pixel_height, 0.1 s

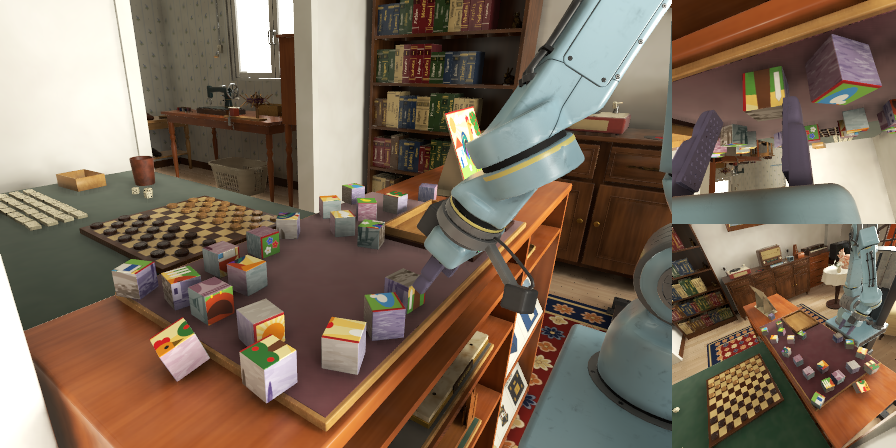R 110 239 450, -33 88 34, -71 0 -71, 52. Base. Camera 309, 0 34 94, 100 0 0

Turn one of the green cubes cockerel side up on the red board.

R412284059500500500500
